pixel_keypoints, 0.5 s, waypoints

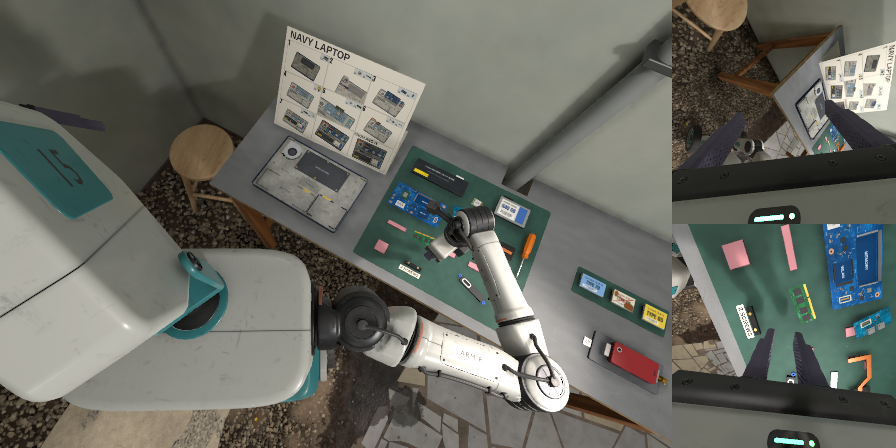R 278 79 912, -3 32 95, 79 -58 23, 30. L -581 -176 761, 58 -3 82, 60 -66 -45, 128. Base. Camera 940, 3 -32 -95

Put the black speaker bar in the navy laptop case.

R662582479635602481647584482 L185374500 B500500500
